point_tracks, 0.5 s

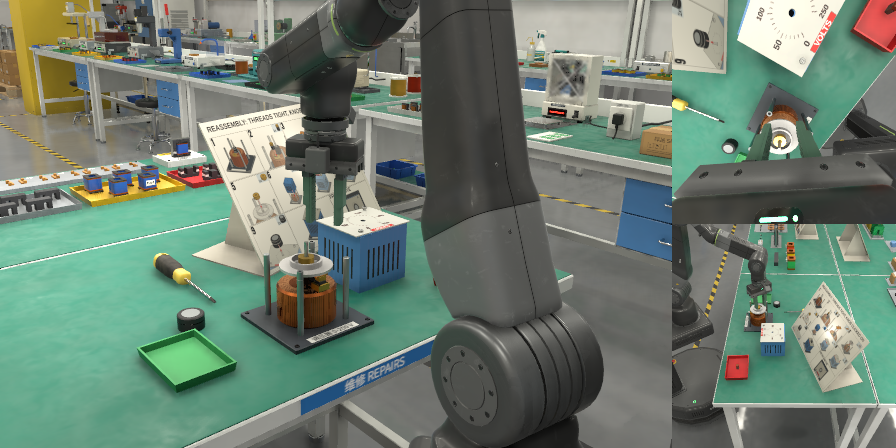R -18 -13 996, -1 95 32, 96 11 -27, 34. Base. Camera 469, 1 -95 -32
0: (324.1, 137.8, 0.958)
1: (307.1, 212.7, 1.004)
2: (340.2, 216.3, 0.989)
base: (0.000, 0.000, 0.000)

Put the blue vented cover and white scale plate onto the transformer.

0: (352.3, 130.5, 1.025)
1: (339.0, 205.7, 1.045)
2: (361.7, 199.6, 1.081)
